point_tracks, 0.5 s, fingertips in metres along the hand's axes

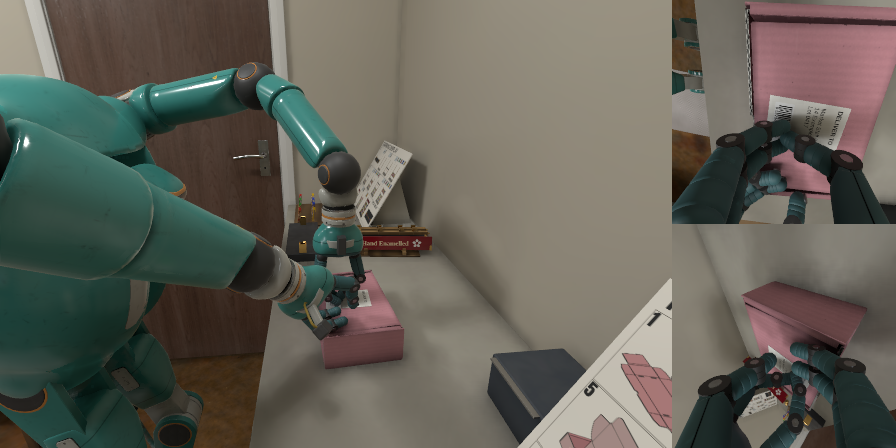R 14 146 593, 53 42 73, -71 69 12, 15, tips 0 -17 145, 12 15 147, -12 16 146. L 2 137 657, -2 95 30, 99 -3 15, 0, tips 0 5 140, 12 -2 144, -12 -1 144. Base. Camera 425, -2 -94 -33
0: (301.0, 288.2, 0.505)
1: (350.5, 301.6, 0.591)
2: (336.0, 315.0, 0.595)
3 thumb: (0.000, -0.017, 0.145)
4 index: (0.012, 0.015, 0.147)
5 middle: (-0.012, 0.016, 0.146)
10: (337.2, 235.7, 0.621)
11: (341.2, 295.1, 0.659)
12: (330.8, 295.7, 0.656)
13 thumb: (0.000, 0.005, 0.140)
14 index: (0.012, -0.002, 0.144)
15 middle: (-0.012, -0.001, 0.144)
base: (0.000, 0.000, 0.000)

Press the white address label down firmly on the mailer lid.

0: (298.2, 271.4, 0.471)
1: (363.5, 276.9, 0.554)
2: (324.0, 313.5, 0.564)
3 thumb: (0.000, -0.037, 0.145)
4 index: (0.012, 0.062, 0.143)
5 middle: (-0.012, 0.036, 0.146)
10: (335.2, 202.8, 0.632)
11: (354.0, 262.4, 0.674)
12: (312.7, 264.1, 0.662)
13 thumb: (0.000, 0.040, 0.144)
14 index: (0.012, -0.038, 0.147)
15 middle: (-0.012, -0.039, 0.147)
